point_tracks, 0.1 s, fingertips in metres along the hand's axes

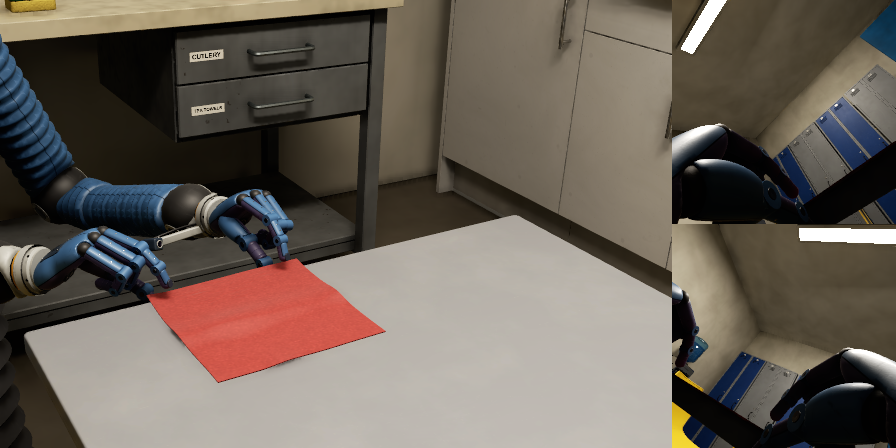R -224 86 1146, 88 48 -4, 37 -72 -58, 17, tips 16 17 144, 15 63 142, 6 35 79, -9 32 71. L -80 53 1230, 56 67 -49, -37 73 58, 19, tips 16 -15 144, 15 -62 143, 6 -35 80, -9 -31 70. Camera 560, 3 -91 -41
0: (73.0, 245.1, 1.151)
1: (152.1, 301.5, 1.157)
2: (159.8, 281.2, 1.135)
3 thumb: (0.016, 0.017, 0.144)
4 index: (0.015, 0.063, 0.142)
5 middle: (0.006, 0.035, 0.079)
6 ring: (-0.009, 0.032, 0.071)
10: (230.5, 203.5, 1.289)
11: (270.5, 272.4, 1.241)
12: (280.0, 252.2, 1.219)
13 thumb: (0.016, -0.015, 0.144)
14 index: (0.015, -0.062, 0.143)
15 middle: (0.006, -0.035, 0.080)
16 ring: (-0.009, -0.031, 0.070)

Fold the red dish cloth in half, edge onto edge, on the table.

0: (74.2, 239.7, 1.146)
1: (154.1, 293.9, 1.149)
2: (158.7, 283.2, 1.138)
3 thumb: (0.015, 0.022, 0.144)
4 index: (0.015, 0.058, 0.142)
6 ring: (-0.009, 0.032, 0.070)
10: (232.2, 198.6, 1.285)
11: (271.9, 267.3, 1.237)
12: (280.1, 251.9, 1.219)
13 thumb: (0.015, -0.019, 0.144)
14 index: (0.015, -0.056, 0.142)
15 middle: (0.006, -0.034, 0.081)
16 ring: (-0.009, -0.032, 0.070)
